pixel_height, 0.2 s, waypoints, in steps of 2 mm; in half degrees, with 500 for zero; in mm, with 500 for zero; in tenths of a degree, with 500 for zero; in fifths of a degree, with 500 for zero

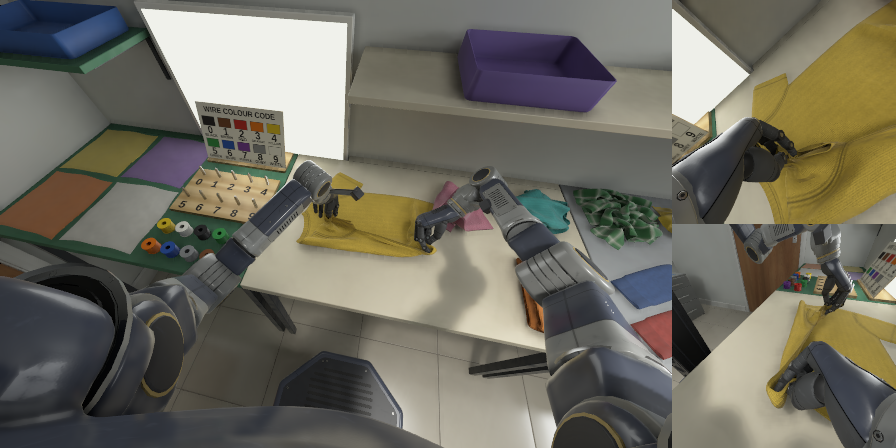R 251 615 339, -12 82 -56, -98 0 21, 0, tips 2 55 116, 20 37 117, 7 46 63, -10 43 56, -22 42 51. L -23 617 456, -4 98 -20, -20 -21 -96, 0, tips 16 -58 117, 29 -53 124, 4 -58 126, -12 -51 121, -28 -54 109. Base. Head 11 55. Camera 1411, 0 82 57, 100 0 0

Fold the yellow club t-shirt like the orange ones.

R423249398499500500500t517523487i504483486m500499500r500500500l500500501 L328216396501499500500t504480486i490517491m501514493r500500500l500500500 B500500500
